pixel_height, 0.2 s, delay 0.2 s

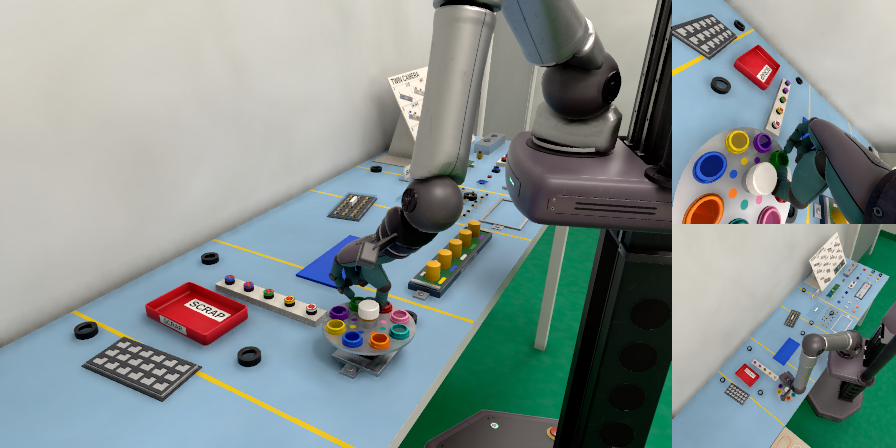R 37 459 726, 5 99 10, -76 -3 65, 11, tips 17 28 107, 18 64 108, 6 45 63, -10 43 56, -22 42 51. Base. Camera 517, 0 41 91, 100 0 0

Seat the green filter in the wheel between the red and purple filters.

R359305052500502500489t500509495i502488494m500500500r500499501l500500501 B500500500
